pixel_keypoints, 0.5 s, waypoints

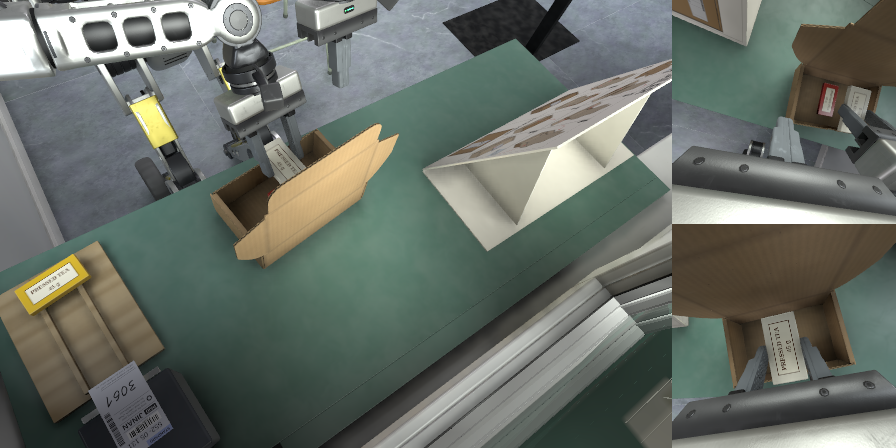R -82 -99 638, 21 72 66, -77 54 -35, 45. L 7 -228 654, 5 68 73, -75 50 -42, 0. Base. Camera 663, 11 -42 -90

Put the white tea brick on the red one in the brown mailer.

R432357606468437589442462598 L499157500497285499508276502 B500500500
